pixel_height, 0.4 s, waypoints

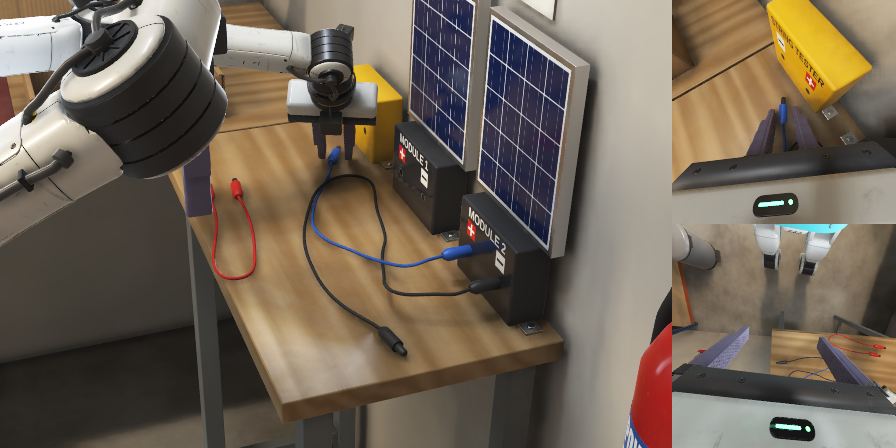R -145 482 917, 0 100 0, -27 0 96, 128. L 3 741 1480, 3 82 56, 100 1 -7, 30. Camera 767, 0 51 86, 100 -1 0

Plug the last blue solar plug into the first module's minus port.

R186169285 L335153017500501499500
